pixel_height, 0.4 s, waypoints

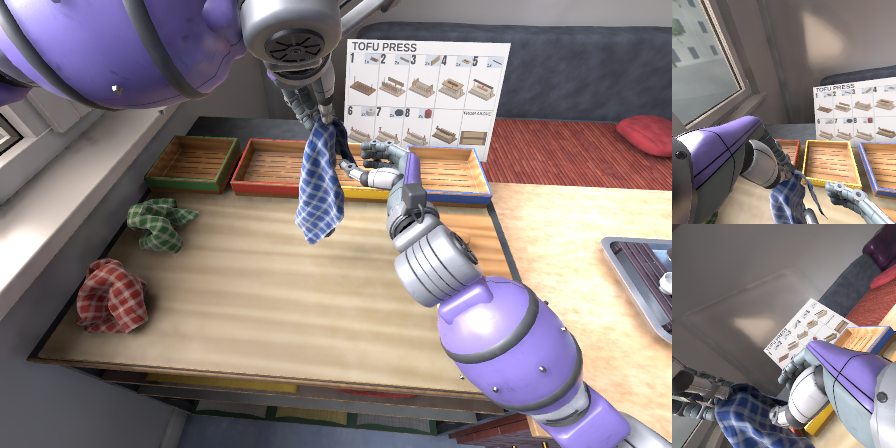R 35 286 377, -73 14 66, 67 0 74, 35, tips 14 22 125, 21 72 125, 4 72 125, -13 72 122. L -14 219 388, 27 94 22, 45 8 -89, 0, tips 14 -44 123, 22 -49 125, 3 -51 127, -12 -47 122. Base. Head 0 50. Camera 540, 0 77 64, 100 0 0

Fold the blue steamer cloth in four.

R350155250500500500500t500500499i500500500m500500500 L325113322500500500500t507461476i496524486m503517490r500500500 E500500
